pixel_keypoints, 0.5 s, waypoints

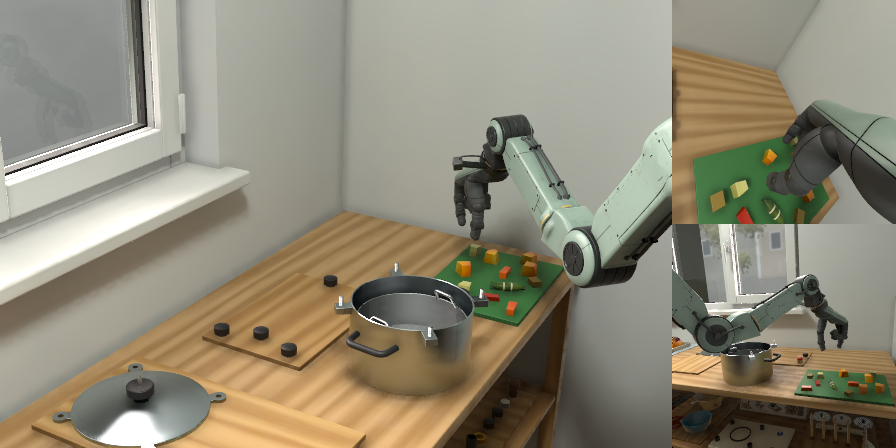R 279 2 1990, -2 93 36, -22 -35 91, 37, tips 19 18 149, 20 94 150, 8 52 90, -13 48 80. Base. Camera 1662, 2 -93 -37

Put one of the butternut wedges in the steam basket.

R641415523640500525633487522t500500500i500500500m499500500r500500500 B500500500
